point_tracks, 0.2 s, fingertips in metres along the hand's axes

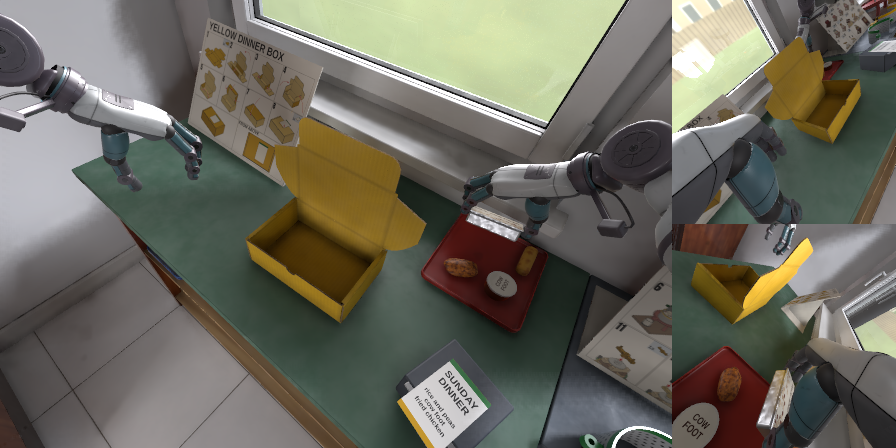R 327 -13 640, 9 49 87, -82 -46 34, 98, tips 21 -1 154, 30 120 155, 6 115 154. L -318 -89 583, -5 65 76, -89 31 -32, 77, tips 21 -9 153, 30 -106 155, 5 -106 154. Base. Camera 1347, 6 -65 -76
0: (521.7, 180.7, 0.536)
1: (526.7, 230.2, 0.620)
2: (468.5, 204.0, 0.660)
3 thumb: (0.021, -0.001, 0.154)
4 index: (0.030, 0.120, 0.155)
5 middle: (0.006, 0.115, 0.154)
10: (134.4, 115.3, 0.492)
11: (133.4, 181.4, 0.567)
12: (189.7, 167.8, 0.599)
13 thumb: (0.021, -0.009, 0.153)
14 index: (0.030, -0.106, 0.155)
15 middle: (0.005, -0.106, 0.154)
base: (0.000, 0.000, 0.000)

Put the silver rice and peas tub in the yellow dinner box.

0: (521.8, 196.9, 0.499)
1: (522.5, 245.5, 0.585)
2: (468.5, 220.1, 0.620)
3 thumb: (0.021, 0.013, 0.156)
4 index: (0.029, 0.110, 0.156)
5 middle: (0.006, 0.116, 0.155)
10: (134.4, 115.0, 0.491)
11: (133.3, 181.1, 0.566)
12: (189.9, 167.6, 0.598)
14 index: (0.030, -0.107, 0.154)
